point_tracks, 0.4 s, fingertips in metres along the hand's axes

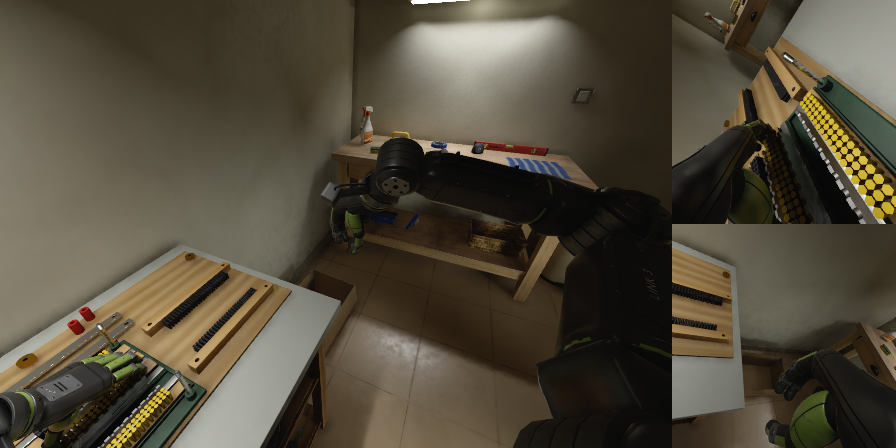R 26 39 545, 0 84 54, -50 -46 73, 30, tips 15 24 124, 24 69 125, 6 69 125, -10 40 66, -21 39 59. L -425 332 464, -27 75 61, -40 48 -78, 96, tips 15 30 111, 21 -123 112, 4 -123 114, -13 -119 114, -28 -116 93. Base. Camera 589, 0 -84 -54
0: (348.5, 189.8, 0.481)
1: (353.6, 248.0, 0.527)
2: (341.0, 235.8, 0.563)
3 thumb: (0.015, 0.024, 0.124)
4 index: (0.024, 0.069, 0.125)
5 middle: (0.006, 0.069, 0.125)
6 ring: (-0.010, 0.040, 0.066)
7 little: (-0.021, 0.039, 0.059)
10: (76.1, 383.0, 0.392)
11: (58.7, 444.9, 0.419)
12: (131.2, 377.1, 0.510)
13 thumb: (0.015, 0.030, 0.111)
14 index: (0.021, -0.123, 0.112)
15 middle: (0.004, -0.123, 0.114)
16 ring: (-0.013, -0.119, 0.114)
17 little: (-0.028, -0.116, 0.093)
base: (0.000, 0.000, 0.000)

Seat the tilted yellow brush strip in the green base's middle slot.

0: (348.5, 189.8, 0.481)
1: (353.6, 248.1, 0.527)
2: (341.0, 235.8, 0.563)
3 thumb: (0.015, 0.025, 0.124)
10: (69.2, 376.7, 0.396)
11: (58.2, 444.4, 0.420)
12: (130.2, 376.5, 0.511)
13 thumb: (0.015, 0.029, 0.112)
14 index: (0.021, -0.120, 0.114)
15 middle: (0.004, -0.122, 0.114)
16 ring: (-0.013, -0.120, 0.114)
